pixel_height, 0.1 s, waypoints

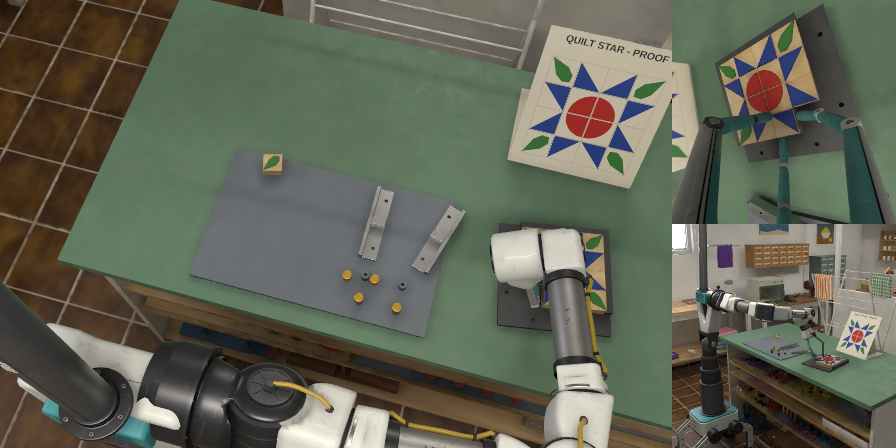R 383 1295 473, 35 91 23, -75 42 -51, 42, tips 0 -27 200, 25 14 200, -24 14 200. Base. Camera 1333, 0 91 41, 100 0 0

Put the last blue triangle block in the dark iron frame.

R529271058500501500509t500493500i505503499m494503500 B500500500
